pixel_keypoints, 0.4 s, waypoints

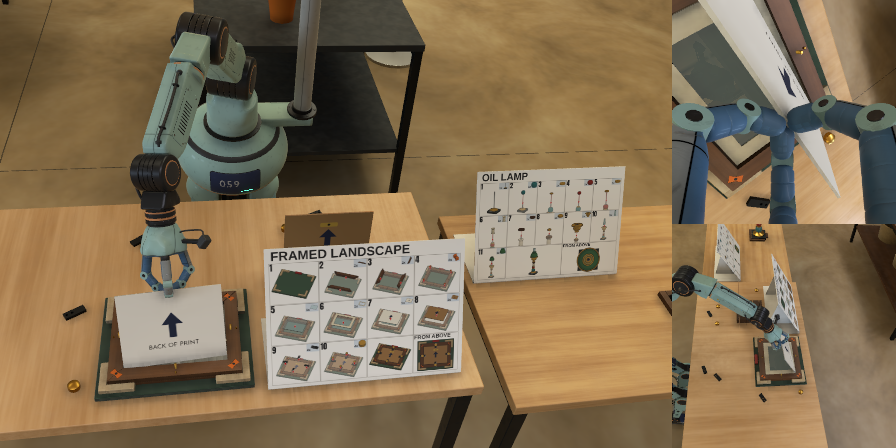R -339 143 1390, 4 97 26, -71 21 -67, 0, tips 0 -7 131, 9 6 133, -5 2 131. Base. Camera 1221, 8 -74 -67

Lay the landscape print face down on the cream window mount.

R332523499342605498330609496t500498500i502501500m498501500 B500500500
